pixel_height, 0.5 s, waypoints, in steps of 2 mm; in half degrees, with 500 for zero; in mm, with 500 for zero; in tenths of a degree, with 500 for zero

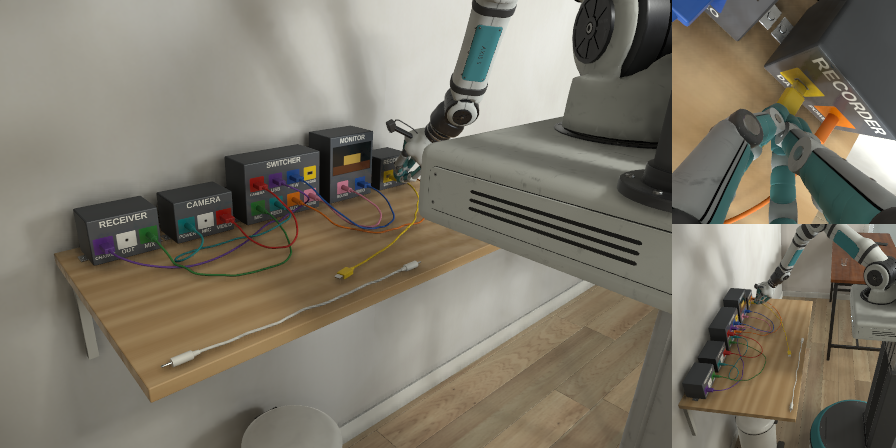R 170 364 1235, -40 76 51, 83 8 55, 2, tips 0 -8 149, 1 2 147, 3 10 152, -7 7 149, -10 -6 148. Base. Camera 1336, 0 38 93, 100 -1 0

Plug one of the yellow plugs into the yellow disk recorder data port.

R400172487501503495552t500534474i459511462m472455455r528464460l540517462
